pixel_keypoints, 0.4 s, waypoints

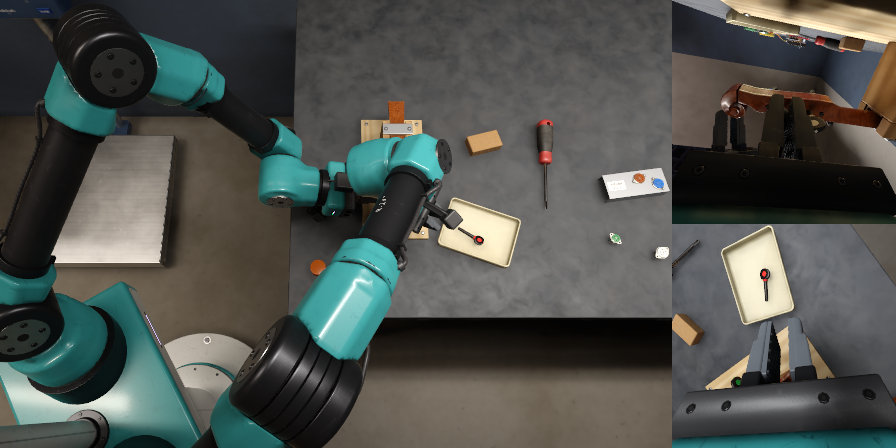R 171 -11 942, 56 40 72, -46 88 -13, 12. L 79 -60 1025, 97 9 24, 0 -95 32, 6. Camera 1041, 0 -32 -95

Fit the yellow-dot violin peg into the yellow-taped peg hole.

R616436580629475584623495580 L479444500538446500538460502
